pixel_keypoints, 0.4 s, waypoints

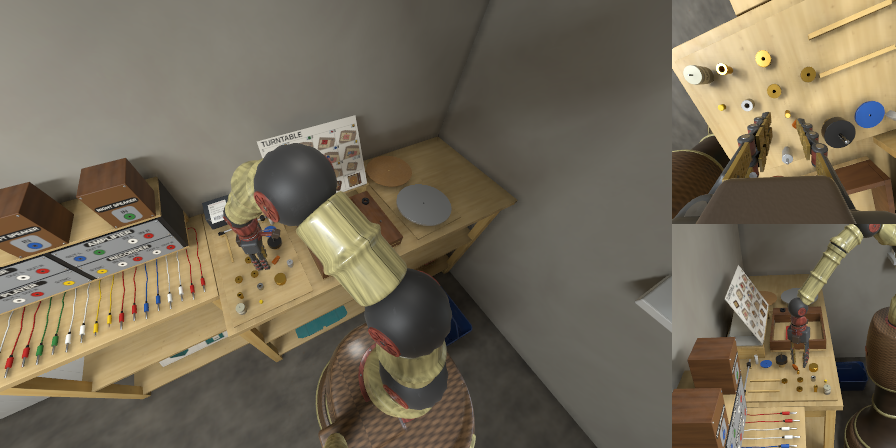R -270 134 907, 0 59 81, -13 -80 59, 40. Base. Camera 899, 0 -60 -80

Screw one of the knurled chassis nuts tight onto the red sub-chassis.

R406540506418574506414554504
